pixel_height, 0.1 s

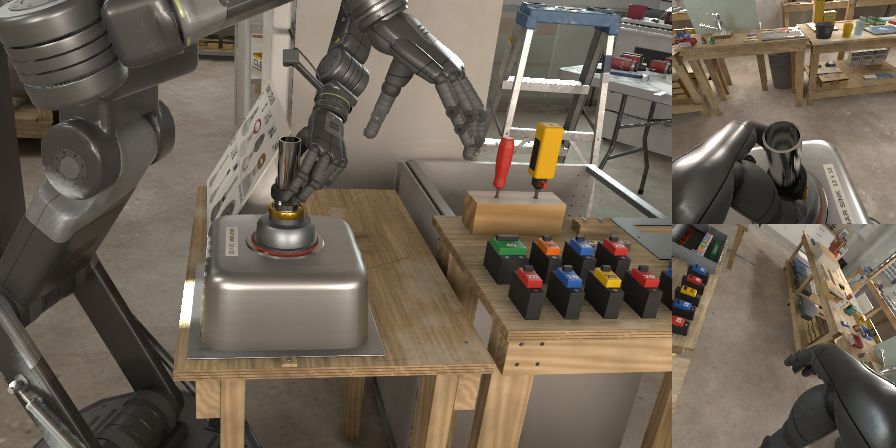R 114 220 755, -1 100 0, 95 1 -30, 96, tips 15 -12 123, 21 106 124, 4 106 125, -13 107 122, -28 104 102. L -50 397 1028, -51 84 -17, -32 0 95, 59, tips 15 -10 125, 24 -84 126, 7 -84 125, -10 -41 66, -21 -39 59. Base. Camera 623, 3 41 91, 100 -7 0

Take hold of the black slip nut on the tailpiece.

R419136403500500500500 L288185225500457499501t500500500i500500500m500500500r500500500l500500500 B500500500
